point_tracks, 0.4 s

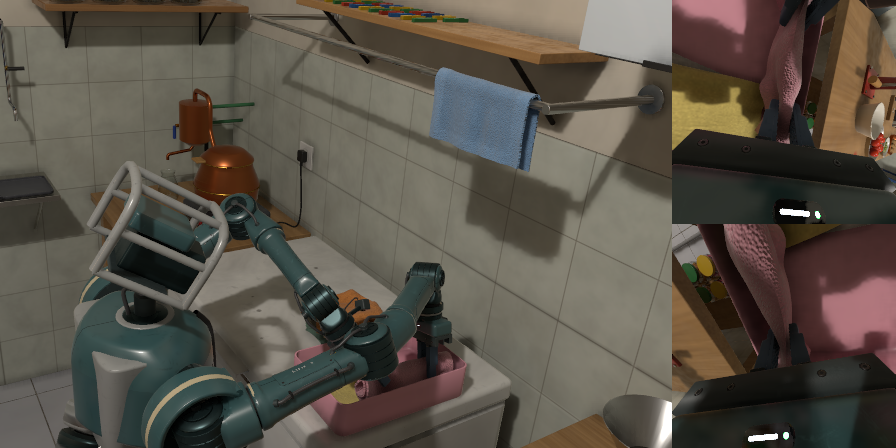R 199 317 1504, 3 98 18, -51 -14 85, 16. L 91 320 1432, 59 78 21, 49 -14 -86, 16. Base. Camera 927, 8 -92 -39
0: (426.2, 316.0, 1.482)
1: (431.8, 371.7, 1.489)
2: (421.5, 366.4, 1.519)
10: (345.1, 334.8, 1.406)
11: (383.9, 378.7, 1.416)
12: (374.4, 377.7, 1.447)
base: (0.000, 0.000, 0.000)

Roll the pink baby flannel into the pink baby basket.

0: (423.3, 318.3, 1.492)
1: (430.1, 373.7, 1.496)
2: (420.4, 369.1, 1.526)
10: (343.7, 337.5, 1.412)
11: (382.3, 381.1, 1.423)
12: (373.2, 380.2, 1.452)
